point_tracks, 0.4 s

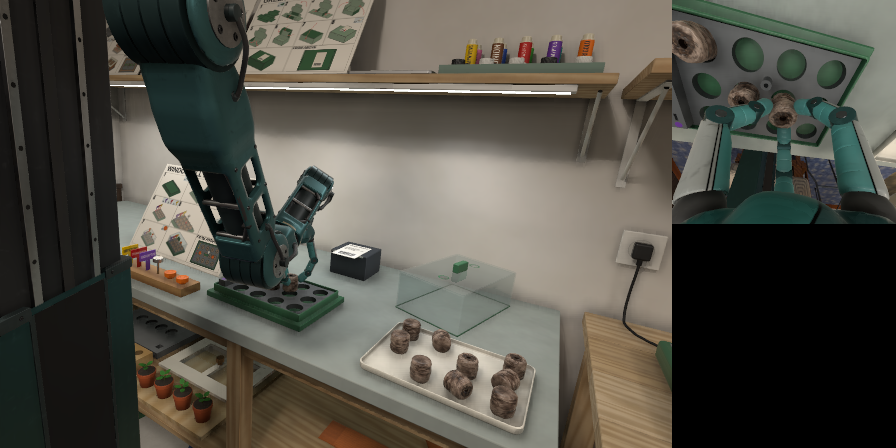R -107 125 917, -7 97 23, 66 22 -72, 30, tips 0 -24 152, 19 11 153, -20 12 152. Base. Camera 421, 7 -97 -24
0: (292.7, 226.7, 0.890)
1: (284.5, 271.8, 0.935)
2: (296.4, 278.4, 0.899)
3: (0.000, -0.024, 0.152)
4: (0.019, 0.011, 0.153)
5: (-0.020, 0.012, 0.152)
base: (0.000, 0.000, 0.000)

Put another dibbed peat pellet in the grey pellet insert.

0: (292.4, 230.6, 0.891)
1: (286.1, 276.4, 0.931)
2: (294.2, 281.1, 0.906)
3: (0.000, -0.018, 0.150)
4: (0.011, 0.006, 0.149)
5: (-0.013, 0.006, 0.149)
